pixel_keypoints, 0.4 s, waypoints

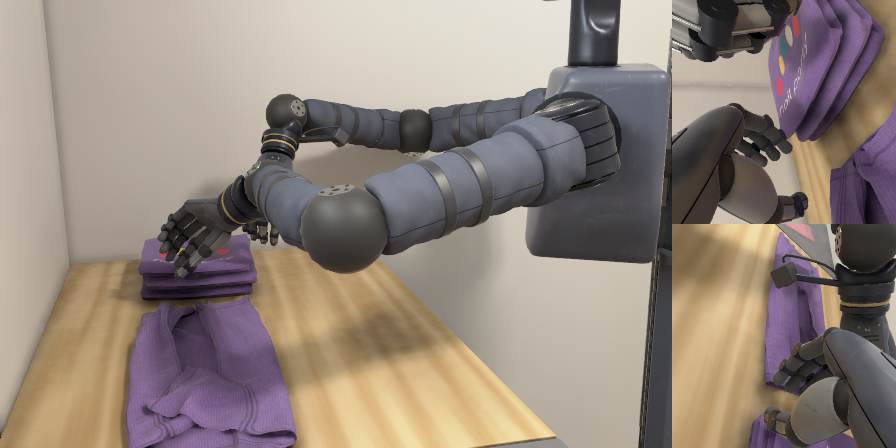R -107 18 1307, -12 97 20, -10 19 -98, 22, tips 15 28 124, 21 65 125, 4 66 125, -13 66 121, -28 68 109. L -246 64 1227, -67 74 4, 29 32 -90, 42, tips 15 -18 125, 21 -75 125, 4 -76 125, -13 -75 122, -28 -78 109. Base. Camera 1226, -2 -97 -23

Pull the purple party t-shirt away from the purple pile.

R444409500438509502434518498i499500500m500500500r500500500l500499500 L347445479328562492321544489t500501500i500500500m500500500r500501500 B500500500
